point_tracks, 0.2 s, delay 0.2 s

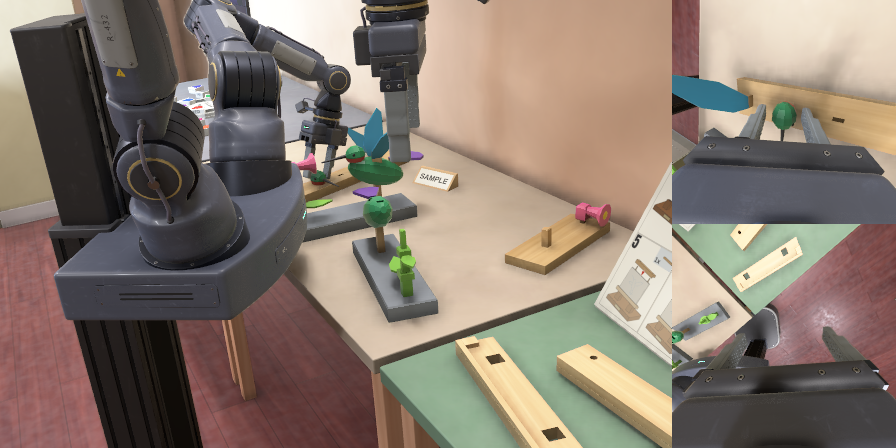R 74 -99 810, 10 92 39, -17 40 -90, 110. L -45 -121 1798, -17 96 21, 73 -2 68, 51. Base. Camera 633, -10 -92 -39
0: (396.6, 16.9, 0.763)
1: (409.4, 114.7, 0.868)
2: (398.5, 150.3, 0.751)
10: (324.8, 122.4, 1.773)
11: (327.1, 172.7, 1.822)
12: (304.9, 171.8, 1.774)
base: (0.000, 0.000, 0.000)

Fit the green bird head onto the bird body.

0: (396.6, 17.0, 0.763)
1: (409.5, 114.7, 0.868)
2: (398.6, 150.4, 0.751)
10: (324.5, 122.7, 1.771)
11: (319.3, 172.7, 1.805)
12: (312.9, 172.5, 1.791)
